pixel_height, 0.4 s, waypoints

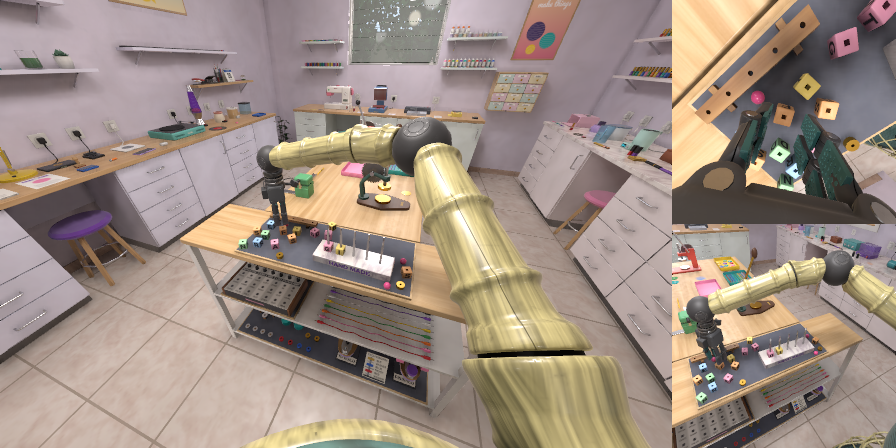R -215 490 721, 1 100 -1, 26 -1 -97, 40. Base. Head -12 36. Camera 578, 0 59 81, 100 0 0

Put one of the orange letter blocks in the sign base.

R281226043501499500500 B500500500
